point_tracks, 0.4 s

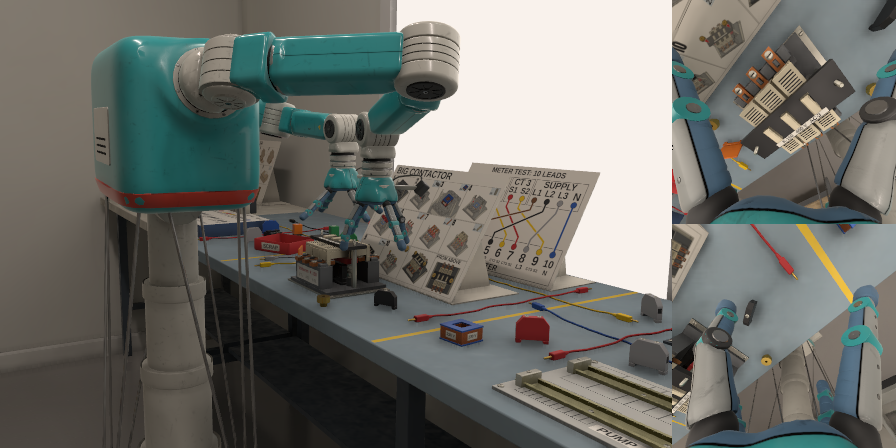R 76 33 1288, -1 99 15, -87 7 -49, 126, tips 0 -71 124, 87 0 116, 0 70 124, -91 0 113. L 15 -5 1544, 0 99 15, 50 13 -86, 126, tips 0 104 100, 103 0 101, 0 -102 102, -103 0 102. Base. Camera 381, 0 -99 -15
0: (375.6, 178.4, 1.270)
1: (405.3, 237.2, 1.324)
2: (342.0, 243.5, 1.252)
3: (0.000, -0.071, 0.124)
4: (0.087, 0.000, 0.116)
5: (0.000, 0.070, 0.124)
6: (-0.091, 0.000, 0.113)
10: (341.7, 169.0, 1.525)
11: (358.3, 225.2, 1.481)
12: (326.2, 216.9, 1.606)
13: (0.000, 0.104, 0.100)
14: (0.103, 0.000, 0.101)
15: (0.000, -0.102, 0.102)
16: (-0.103, 0.000, 0.102)
base: (0.000, 0.000, 0.000)

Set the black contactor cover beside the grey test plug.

0: (375.5, 178.3, 1.270)
1: (403.3, 237.4, 1.322)
2: (344.0, 243.3, 1.254)
3: (0.000, -0.062, 0.124)
4: (0.096, 0.000, 0.108)
5: (0.000, 0.061, 0.123)
6: (-0.096, 0.000, 0.109)
10: (341.6, 171.8, 1.526)
11: (357.9, 228.0, 1.482)
12: (326.4, 219.4, 1.608)
13: (0.000, 0.102, 0.102)
14: (0.102, 0.000, 0.103)
15: (0.000, -0.103, 0.102)
16: (-0.102, 0.000, 0.103)
